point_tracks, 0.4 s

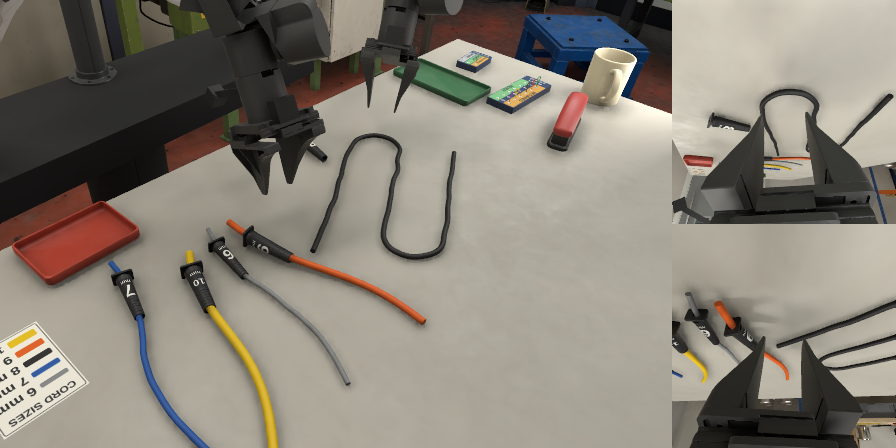R -83 -59 740, 26 91 34, 79 -40 47, 38. L 81 -210 939, -19 97 17, 98 21 -7, 43. Camera 497, 6 -76 -64
0: (247.0, 94.0, 0.700)
1: (256.2, 188.0, 0.726)
2: (291.8, 172.8, 0.753)
10: (396.3, 31.9, 0.919)
11: (399.6, 106.1, 0.937)
12: (363.9, 99.1, 0.941)

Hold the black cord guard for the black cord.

0: (264.0, 64.0, 0.766)
1: (275.4, 150.8, 0.792)
2: (307.1, 136.9, 0.818)
